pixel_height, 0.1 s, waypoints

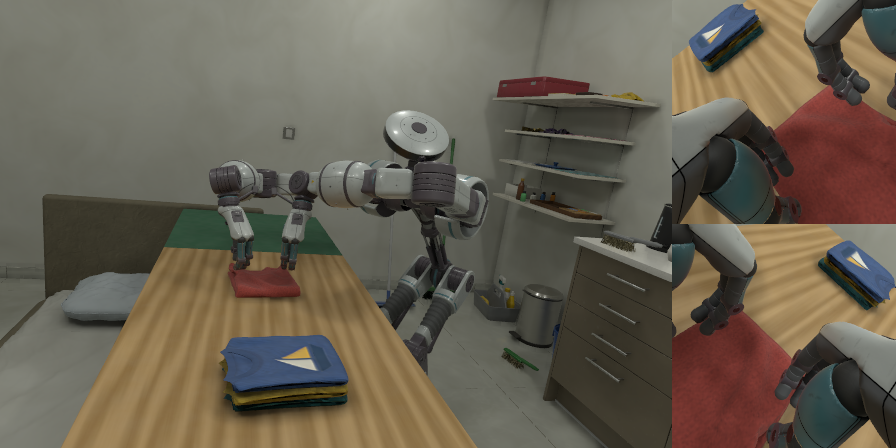R -251 465 1376, -6 98 21, 52 21 -83, 29, tips 21 34 153, 30 82 154, 6 83 155. L -104 468 1426, -6 98 20, -4 -21 98, 25, tips 21 -35 153, 30 -81 155, 6 -81 155. Base. Camera 551, 3 22 97, 99 -11 0

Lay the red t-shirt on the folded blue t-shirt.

R240264083496499500501t500500500i500500500m500500499 L290265080497500499501t500500500i500500500m500500500 B500500500
